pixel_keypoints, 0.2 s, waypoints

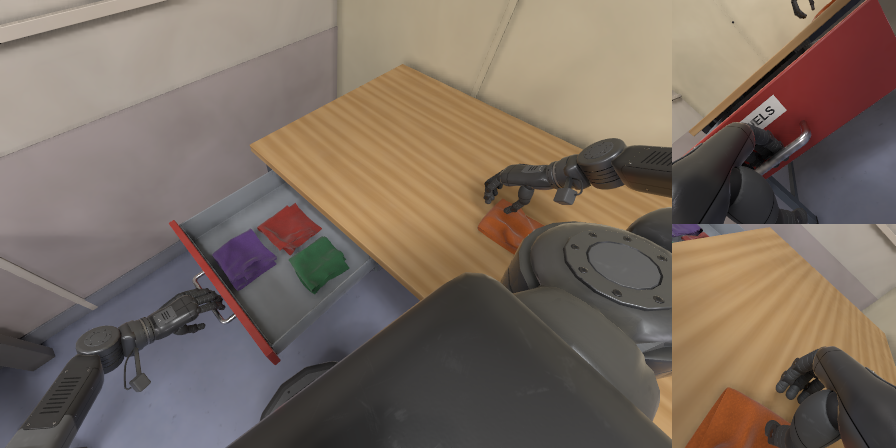R 410 -51 719, -1 57 82, -69 -59 41, 32, tips 15 23 124, 21 70 125, 4 70 125, -13 71 122, -28 73 109. L -324 237 737, 30 28 91, -67 74 -1, 56, tips 15 -11 124, 21 -82 126, 4 -82 125, -13 -83 122, -28 -85 109. Base. Head -34 54. Camera 1415, 1 -57 -82

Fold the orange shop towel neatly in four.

R686422512672483508650463512t500500500i500501500m500500500r500500500l500500500 L336635502363653501385617502t500500500i500500500m500500500r500501500l500499500 B500500501
